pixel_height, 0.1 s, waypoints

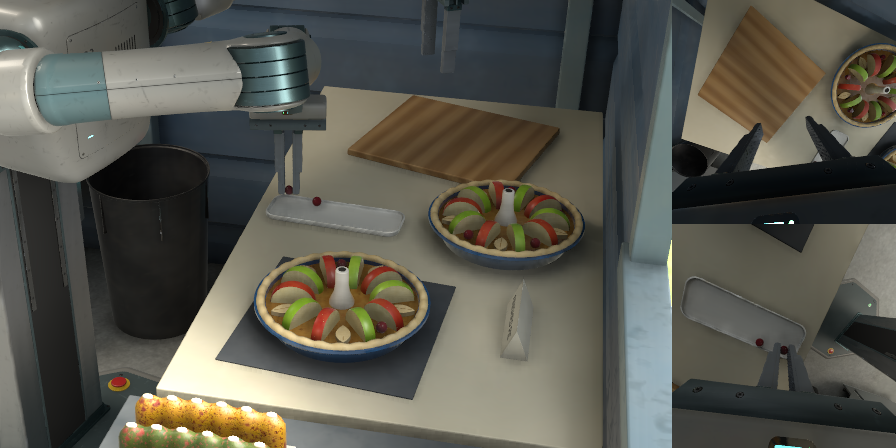R -72 914 1693, 0 100 1, -100 0 -1, 14. L 193 738 1862, 0 100 0, 32 0 -95, 80. Base. Camera 958, 1 51 86, 100 -1 0

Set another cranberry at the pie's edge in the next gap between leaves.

R287185076499500500498 L437056221500498500500 B500500500
